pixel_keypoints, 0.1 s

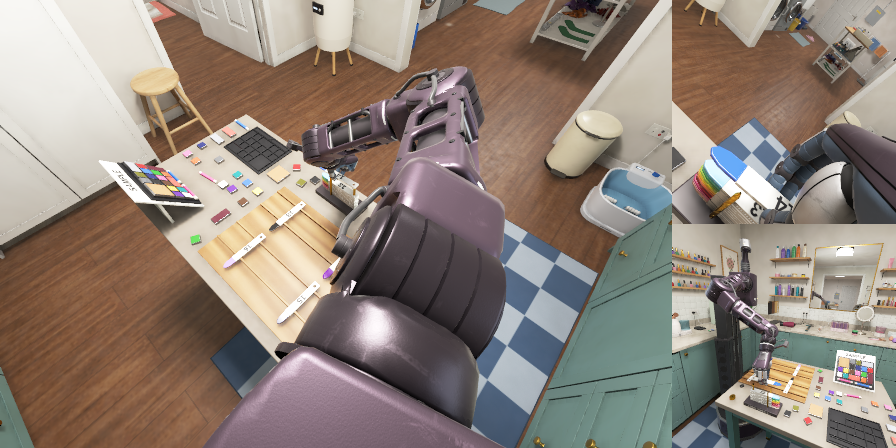R 4 -134 803, -4 53 85, 58 -68 45, 14, tips 12 25 104, 19 52 105, 5 51 105, -8 36 47, -18 34 43. Base. Head -64 56. Camera 705, 0 -56 -83

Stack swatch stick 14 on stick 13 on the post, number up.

R505370510500424513505418505t501509498i500496498m501496498r500500500l500500500 B500500500 E500500
